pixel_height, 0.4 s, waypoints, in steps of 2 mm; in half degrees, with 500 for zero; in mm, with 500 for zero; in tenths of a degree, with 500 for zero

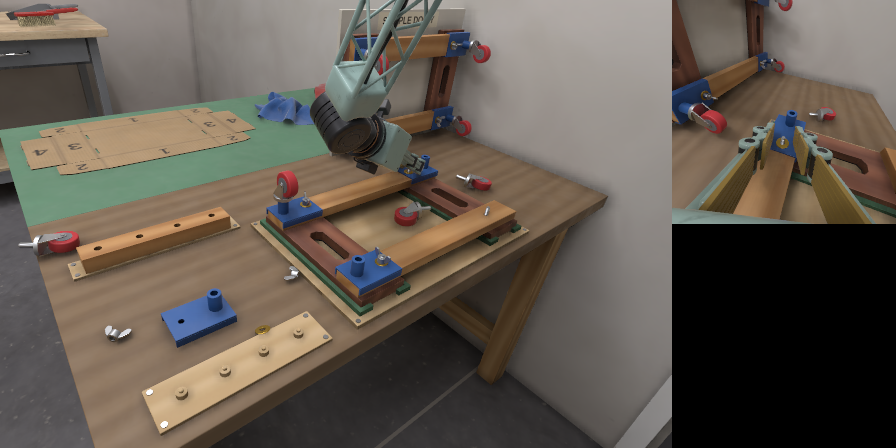R 207 415 936, 54 51 67, 78 0 -63, 36. Base. Camera 1297, 4 54 84, 100 -7 0

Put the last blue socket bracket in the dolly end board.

R401154461491502507500 B500500500
